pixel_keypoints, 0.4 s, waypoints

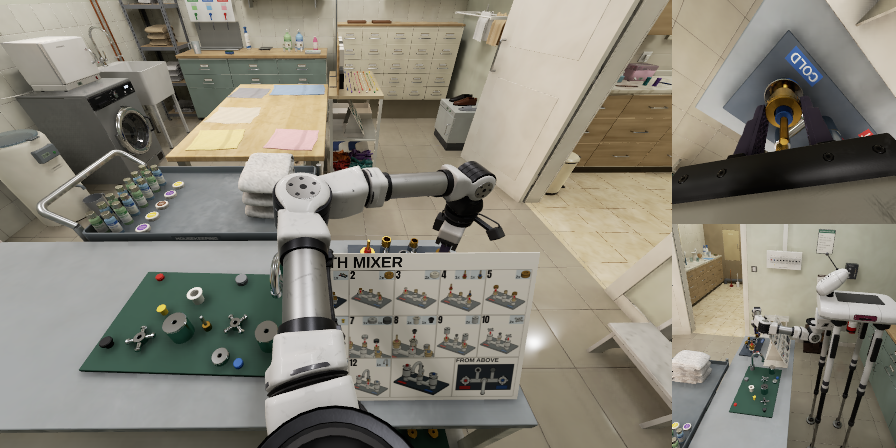R 283 79 687, 0 75 66, -56 55 -62, 39. Base. Camera 1462, 0 -75 -66

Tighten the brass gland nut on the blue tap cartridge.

R620491503610531508601556494 B500500500
